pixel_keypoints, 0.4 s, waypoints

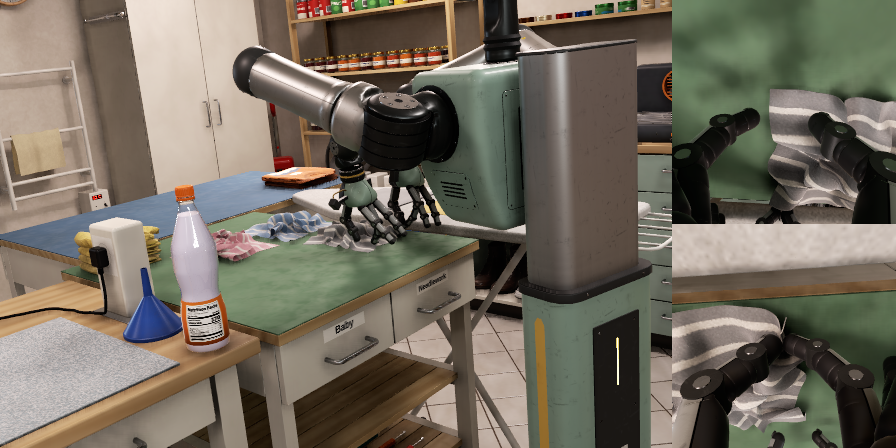R 179 -12 1861, 1 99 14, 73 9 -67, 0, tips 0 -11 145, 23 84 142, 0 7 147, -23 85 142. L 70 30 1738, 20 92 33, -73 -8 68, 36, tips 0 28 145, 23 -102 129, 0 -26 147, -23 -101 130. Base. Camera 1347, -10 -97 -24

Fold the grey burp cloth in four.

R568423500t500506498i500501500m500491496r500500500 L519450499521518498537520501t500500500i500500501m500501499r500499499 B500500500
